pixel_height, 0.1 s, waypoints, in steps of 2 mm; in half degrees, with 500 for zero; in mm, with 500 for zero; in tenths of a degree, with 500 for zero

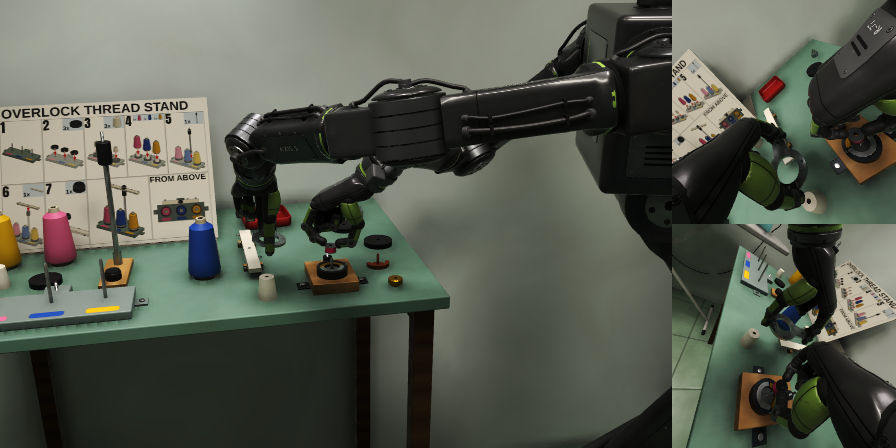R -16 464 1156, -8 100 3, -96 -9 28, 6, tips 18 31 107, 18 61 109, 7 44 65, -11 42 57, -22 41 52. L -121 442 1147, 2 100 1, 13 1 -99, 75, tips 15 -5 125, 24 -100 126, 6 -92 126, -10 -43 56, -22 -42 51. Base. Camera 1332, 0 34 94, 100 1 0

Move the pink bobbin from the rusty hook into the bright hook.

R329248432500500500494t500502498i501494497m500500500r500500500l501499501 L268237445500500500486t500487500i498504501m501507499r500500500l500500500 B500500500
